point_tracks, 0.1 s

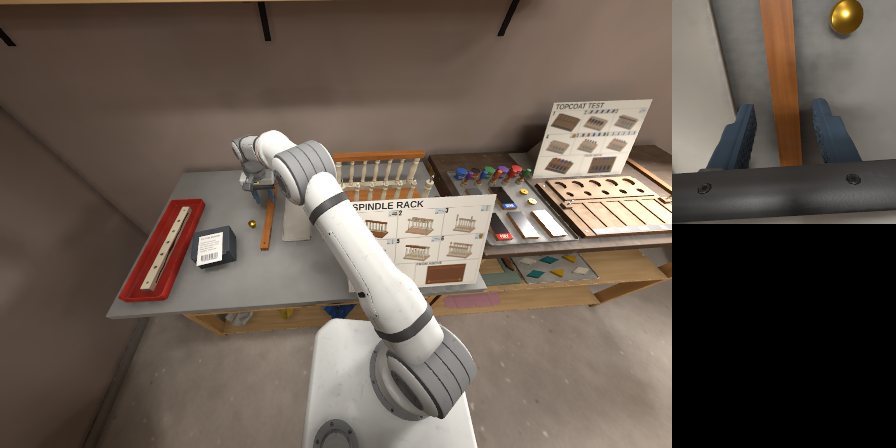R -272 -93 862, 0 62 79, -100 5 -4, 44. Base. Camera 706, 0 -62 -79
0: (255.6, 174.2, 0.767)
1: (272.8, 198.4, 0.863)
2: (255.9, 199.2, 0.861)
base: (0.000, 0.000, 0.000)

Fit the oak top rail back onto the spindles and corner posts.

0: (258.0, 181.4, 0.791)
1: (274.4, 204.1, 0.887)
2: (258.1, 205.0, 0.885)
